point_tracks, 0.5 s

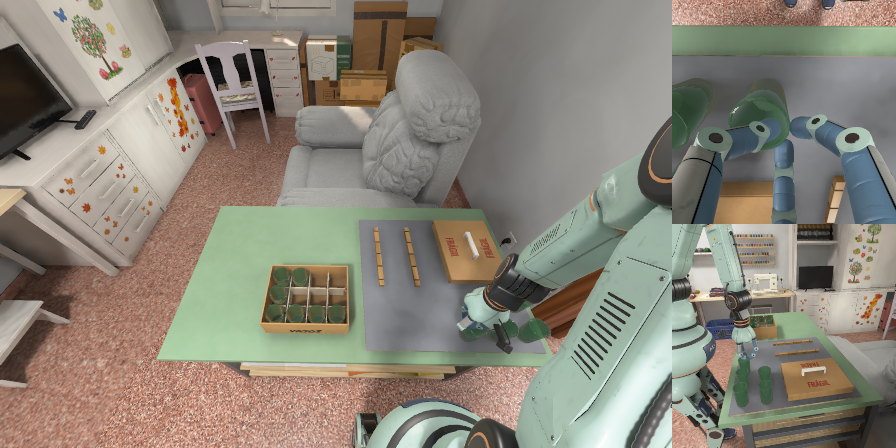R 356 263 671, 0 64 77, -86 -39 32, 11, tips 0 -12 146, 12 7 146, -12 7 146. Base. Camera 1567, 0 -64 -77
0: (488.8, 303.4, 0.579)
1: (473.4, 323.8, 0.667)
2: (461.5, 317.8, 0.676)
3: (0.000, -0.012, 0.146)
4: (0.012, 0.007, 0.146)
5: (-0.012, 0.007, 0.146)
base: (0.000, 0.000, 0.000)

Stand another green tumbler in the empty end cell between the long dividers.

0: (488.1, 304.4, 0.582)
1: (470.8, 323.4, 0.671)
2: (463.1, 319.6, 0.678)
3: (0.000, -0.005, 0.145)
4: (0.005, 0.003, 0.144)
5: (-0.005, 0.003, 0.144)
